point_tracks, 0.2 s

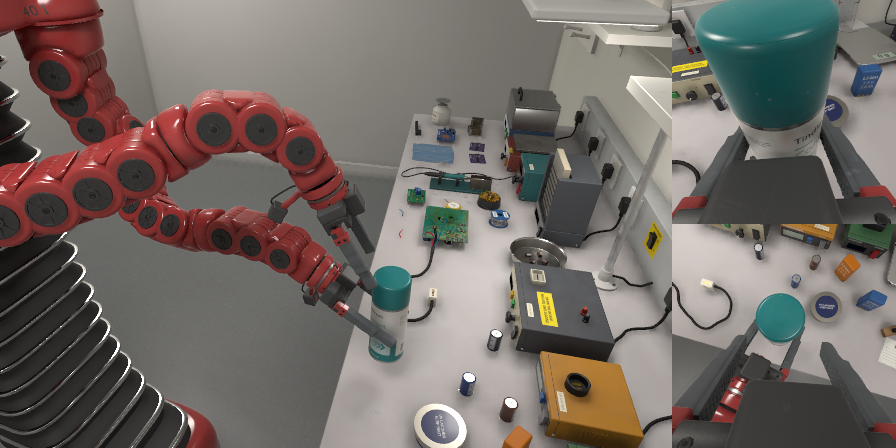R 52 63 755, 45 75 48, -3 55 -83, 80. L 105 180 833, 81 58 -5, -41 50 -76, 66. Camera 1601, 0 -83 -55
0: (333.5, 204.7, 0.697)
1: (366.7, 243.6, 0.796)
2: (368.2, 282.3, 0.713)
10: (339.1, 284.9, 0.839)
11: (386.3, 341.1, 0.800)
12: (401.2, 308.9, 0.865)

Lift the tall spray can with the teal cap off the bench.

0: (333.2, 204.6, 0.697)
1: (366.5, 243.5, 0.796)
2: (367.9, 282.3, 0.713)
10: (331.3, 285.5, 0.834)
11: (379.7, 339.3, 0.802)
12: (392.7, 311.8, 0.856)
